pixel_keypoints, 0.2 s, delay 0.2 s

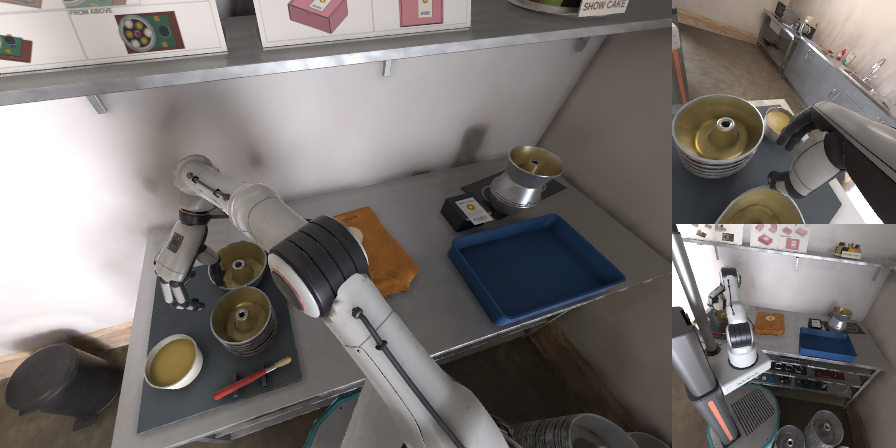R -329 172 701, 10 71 70, -53 63 -56, 51, tips 21 30 177, 33 102 178, 9 102 178, -14 57 94, -30 55 84. Base. Head 26 50. Camera 1645, 0 -64 -77

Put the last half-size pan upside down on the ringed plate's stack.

R380511601405542587382562606t500500500i500500500r500500499l500500500 B500500500
